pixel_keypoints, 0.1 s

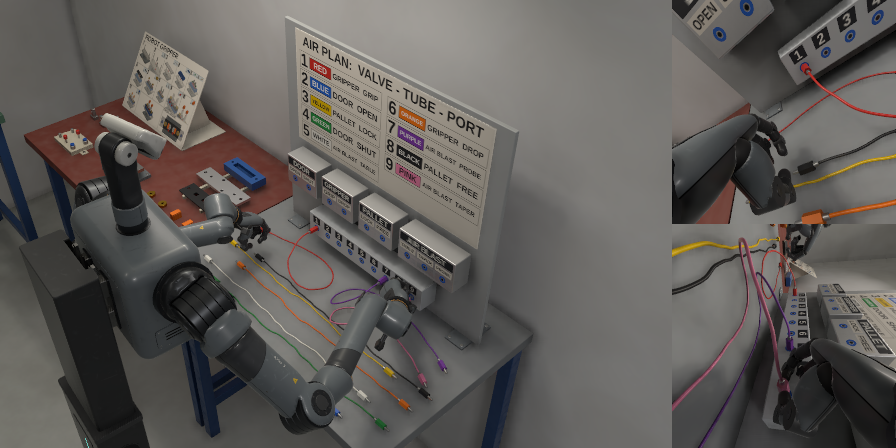R 188 200 1965, 60 15 78, -52 -67 53, 3, tips 17 32 107, 25 58 108, 6 45 64, -14 43 56. L -240 61 2190, 1 78 63, -58 52 -63, 8, tips 17 -29 107, 25 -63 109, 6 -44 75, -13 -40 67. Base. Camera 1485, 0 -77 -63

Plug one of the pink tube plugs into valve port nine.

R546607501573612501569607499t502511495i499491495m500500500r500500500 L415482500t500500500i500500500m500500500r500500500 B500500500
